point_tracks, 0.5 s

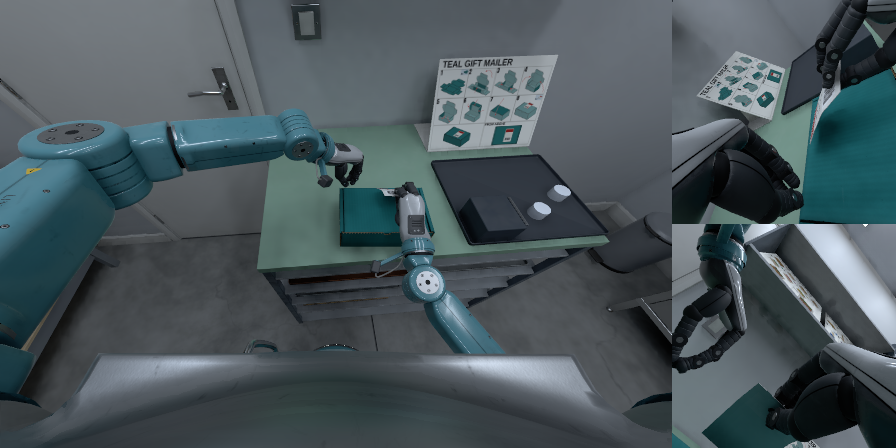R 155 -71 550, 1 -50 86, 1 -86 -51, 0, tips 16 42 124, 21 54 125, 5 53 125. L 34 -114 599, 7 48 87, -81 54 -24, 2, tips 15 -38 124, 21 -56 126, 4 -55 126. Base. Head 0 56. Camera 583, 0 -56 -83
0: (412.2, 218.0, 0.446)
1: (397.7, 198.0, 0.555)
2: (398.9, 190.5, 0.545)
3: (0.016, 0.042, 0.124)
4: (0.021, 0.054, 0.125)
5: (0.005, 0.053, 0.125)
10: (346.8, 145.0, 0.494)
11: (344.4, 182.3, 0.597)
12: (350.9, 178.2, 0.602)
13: (0.015, -0.038, 0.124)
14: (0.021, -0.056, 0.126)
15: (0.004, -0.055, 0.126)
base: (0.000, 0.000, 0.000)
head: (0.001, 0.980)

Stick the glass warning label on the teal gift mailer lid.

0: (410.8, 219.8, 0.452)
1: (396.7, 199.6, 0.560)
2: (397.9, 192.2, 0.550)
3: (0.017, 0.050, 0.122)
4: (0.021, 0.047, 0.122)
5: (0.005, 0.050, 0.123)
10: (358.7, 143.0, 0.500)
11: (353.8, 180.1, 0.603)
12: (359.7, 176.6, 0.608)
13: (0.015, -0.042, 0.124)
14: (0.021, -0.051, 0.125)
15: (0.004, -0.050, 0.125)
head: (0.004, 0.978)
